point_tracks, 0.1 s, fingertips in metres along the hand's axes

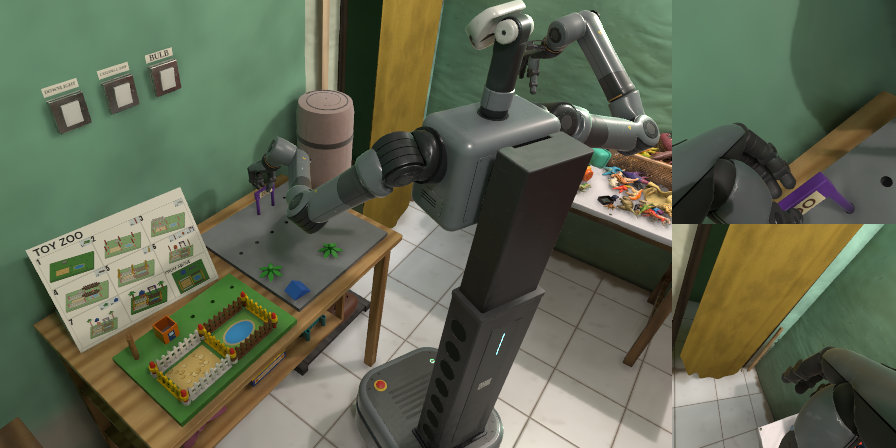R 598 -447 1544, -2 77 64, -9 -64 76, 96, tips 17 -13 122, 29 106 123, 6 107 125, -18 107 121. L -249 -130 1700, -4 77 64, 78 43 -46, 19, tips 17 -29 123, 25 -65 124, 6 -66 124, -13 -40 66. Base. Camera 1107, 3 -77 -64
0: (535.6, 42.9, 1.468)
1: (532.1, 89.0, 1.500)
2: (517.9, 73.6, 1.589)
3 thumb: (0.017, -0.013, 0.122)
4 index: (0.029, 0.106, 0.123)
5 middle: (0.006, 0.107, 0.125)
6 ring: (-0.018, 0.107, 0.121)
10: (261.4, 155.8, 1.624)
11: (267.3, 187.7, 1.691)
12: (259.3, 183.2, 1.710)
13 thumb: (0.017, -0.029, 0.123)
14 index: (0.025, -0.065, 0.124)
15 middle: (0.006, -0.066, 0.124)
16 ring: (-0.013, -0.040, 0.066)
base: (0.000, 0.000, 0.000)

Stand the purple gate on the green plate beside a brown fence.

0: (535.6, 42.9, 1.468)
1: (532.0, 89.0, 1.500)
2: (517.9, 73.6, 1.589)
10: (261.6, 158.4, 1.630)
11: (267.4, 190.0, 1.698)
12: (259.5, 185.6, 1.716)
13 thumb: (0.017, -0.028, 0.124)
14 index: (0.025, -0.066, 0.125)
15 middle: (0.006, -0.066, 0.125)
